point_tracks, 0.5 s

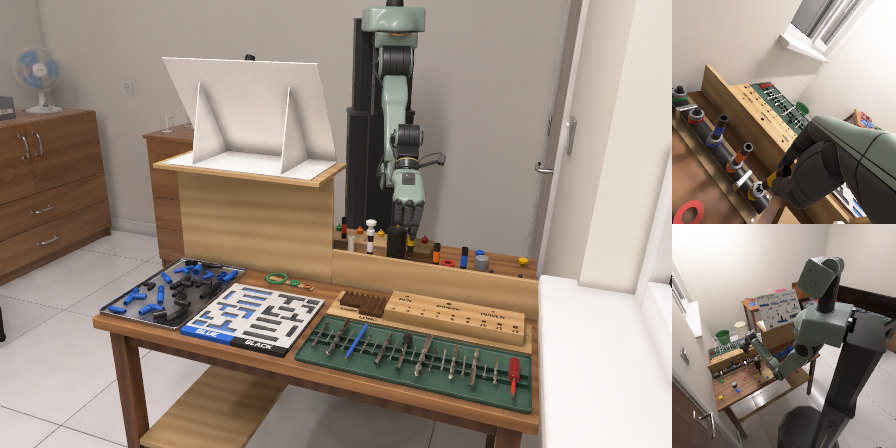R 202 21 1380, -2 94 35, -8 35 -93, 3, tips 19 41 148, 21 71 150, 8 54 76, -13 52 67. Base. Camera 642, 2 -94 -35
0: (413.9, 187.7, 1.338)
1: (410.3, 229.3, 1.390)
2: (410.8, 232.4, 1.369)
3: (0.019, 0.041, 0.148)
4: (0.021, 0.071, 0.150)
5: (0.008, 0.054, 0.076)
6: (-0.013, 0.052, 0.067)
base: (0.000, 0.000, 0.000)

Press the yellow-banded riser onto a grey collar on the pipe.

0: (413.0, 191.3, 1.342)
1: (409.6, 233.0, 1.393)
2: (410.0, 235.7, 1.374)
3: (0.020, 0.053, 0.145)
4: (0.023, 0.059, 0.146)
